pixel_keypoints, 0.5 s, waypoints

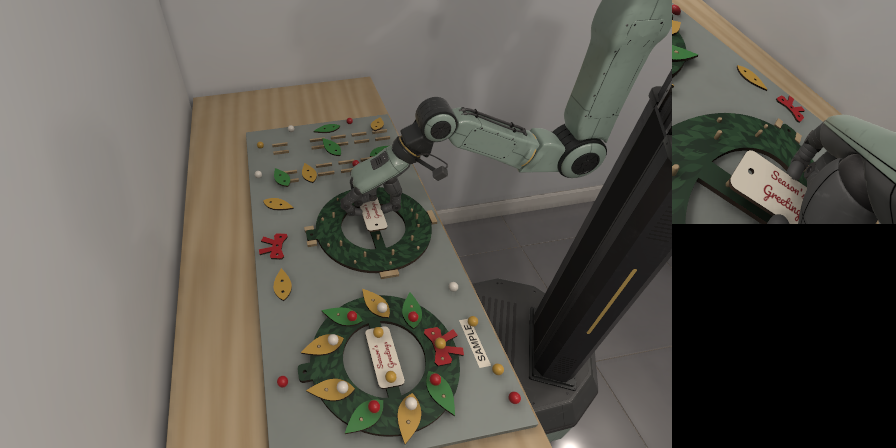R 81 -25 1026, 0 68 73, -99 11 -10, 25, tips 22 26 129, 23 86 130, 8 54 76, -14 52 68. Base. Camera 1636, -3 -69 -72

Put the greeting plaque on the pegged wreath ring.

R539436510542492508529494509t500504499i501495499m500499501r500499501
